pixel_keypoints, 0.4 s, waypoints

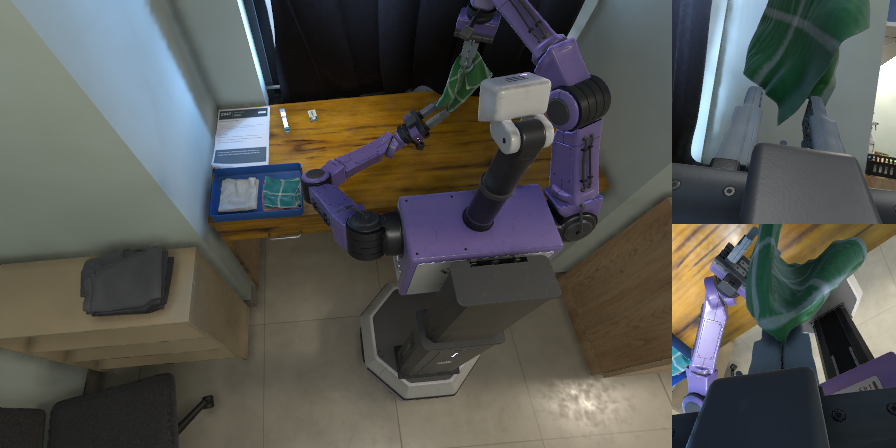R 349 -441 1030, 4 47 88, 94 29 -20, 6. L 340 -371 1240, 76 -48 -45, 26 85 -47, 34. Base. Camera 1179, -4 -47 -88

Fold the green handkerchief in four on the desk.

R641190500625251499632253501 L573359500605330506603324494 B500500500
